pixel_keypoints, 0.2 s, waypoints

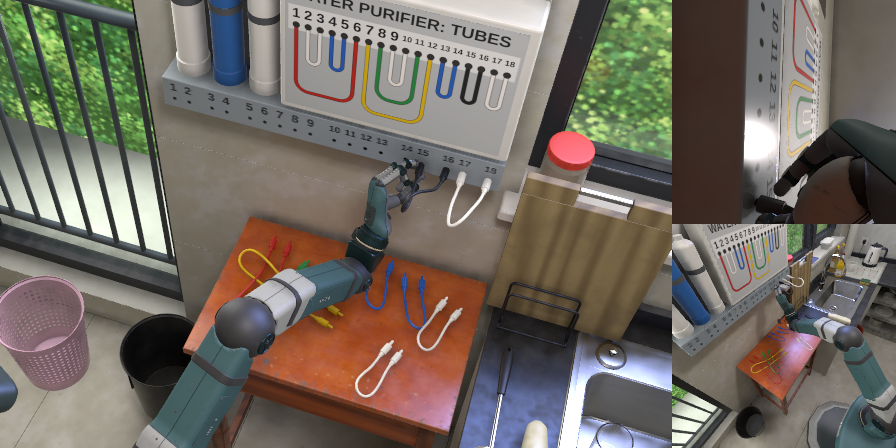R 153 -100 1665, 82 -56 13, -38 -69 -62, 11, tips 16 29 124, 15 65 125, 6 44 74. Base. Camera 1649, 4 -63 -78

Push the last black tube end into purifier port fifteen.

R529474499581428498577414500t500500500i500494500m500500501 B500500500
